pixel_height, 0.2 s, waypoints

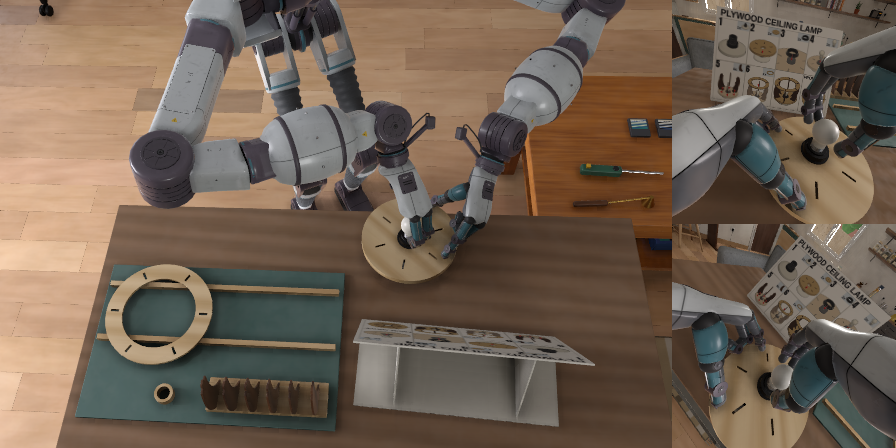R 115 1271 749, 0 100 -1, 31 -1 -95, 53, tips 21 21 153, 34 95 155, 9 95 154. L 185 1323 763, -63 77 -13, -20 1 98, 80, tips 22 13 152, 22 -120 155, 8 -54 93. Base. Camera 1394, -4 86 51, 100 4 0

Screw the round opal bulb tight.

R409222123500461500499t500500500i500500500m500500500 L439228068502500500497t500499500i498505501m500500500 B500500500
